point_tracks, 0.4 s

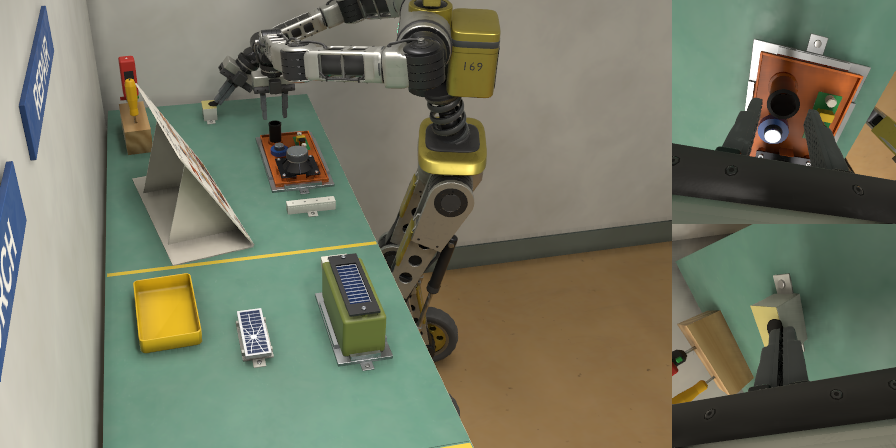R -347 -372 2473, -63 72 29, 74 45 50, 2. L -169 -304 2283, 0 84 55, 98 -12 18, 44. Base. Camera 1090, 1 -84 -54
0: (242.5, 67.0, 2.438)
1: (215.5, 96.3, 2.467)
2: (221.5, 100.2, 2.478)
10: (271.8, 71.8, 2.217)
11: (285.2, 111.6, 2.288)
12: (262.1, 113.8, 2.277)
base: (0.000, 0.000, 0.000)

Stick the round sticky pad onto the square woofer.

0: (241.5, 66.5, 2.437)
1: (215.3, 96.5, 2.468)
2: (220.9, 99.9, 2.477)
10: (271.7, 71.9, 2.217)
11: (285.0, 111.7, 2.289)
12: (262.0, 113.9, 2.277)
